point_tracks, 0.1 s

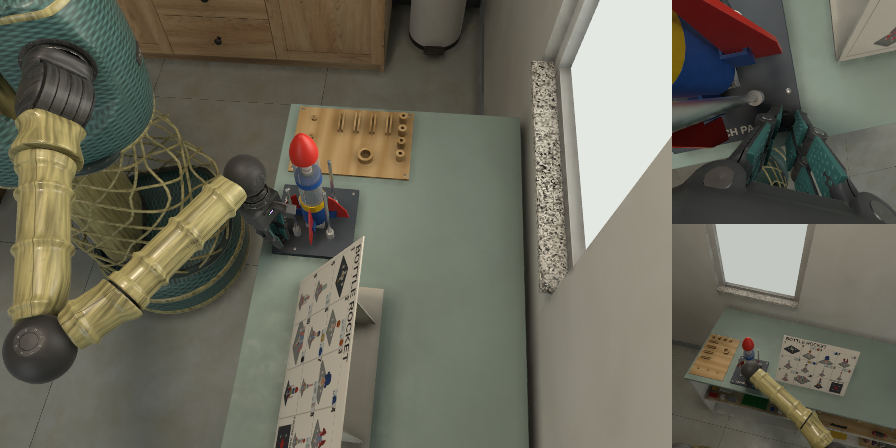R -141 26 1354, 19 54 82, -57 74 -35, 17. Base. Camera 1236, -6 -47 -88
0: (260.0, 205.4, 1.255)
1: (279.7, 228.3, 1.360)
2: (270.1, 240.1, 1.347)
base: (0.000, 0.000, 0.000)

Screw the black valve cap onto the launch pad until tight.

0: (259.7, 205.2, 1.255)
1: (278.7, 229.0, 1.359)
2: (270.8, 238.7, 1.348)
base: (0.000, 0.000, 0.001)
